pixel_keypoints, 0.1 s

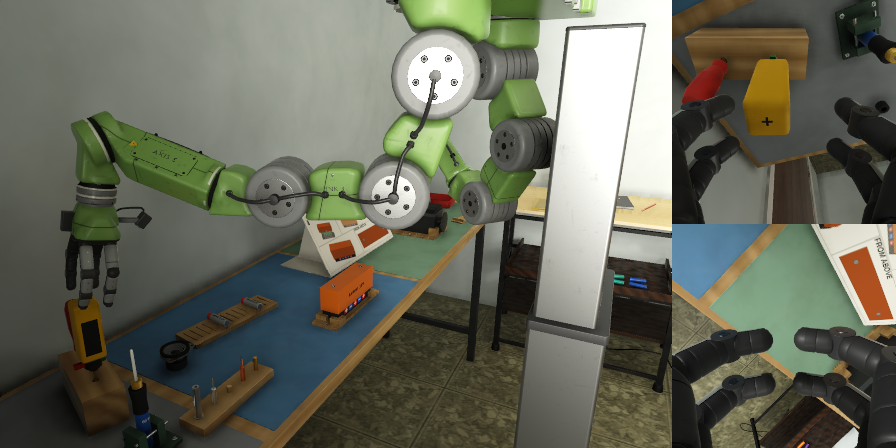R 214 -58 1433, -10 80 59, -33 -59 74, 14, tips 18 -15 131, 18 15 131, -18 14 130, -18 -15 130. L -415 111 825, -16 97 16, 62 23 -75, 74, tips 19 45 146, 18 -45 147, -18 -45 147, -18 44 147. Base. Camera 599, -2 -95 -30

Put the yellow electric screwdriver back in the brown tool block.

R580416500575475498568463502t500501500i500500500m500500500r500500500 L279481491281600488266573493t500502500i500497500m500497500r500502500 B500500500
